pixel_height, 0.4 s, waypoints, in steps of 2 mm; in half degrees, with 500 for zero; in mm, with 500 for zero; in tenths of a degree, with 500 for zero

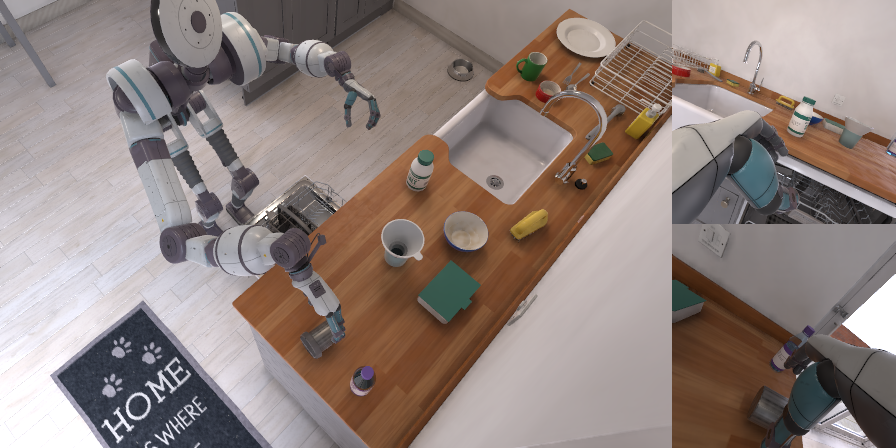R 40 1281 406, 6 98 -19, 58 -19 -79, 114, tips 21 -9 153, 30 125 155, 6 125 154. L 162 1346 1190, -8 55 -83, -96 17 21, 56, tips 21 -20 153, 30 -96 155, 6 -96 155. Base. Camera 2147, 5 87 49, 100 -5 0

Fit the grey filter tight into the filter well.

R324324413499500500489t500507500i500496499m500492500 L358122401500500500501t500500500i500500500m500500500 B500500500
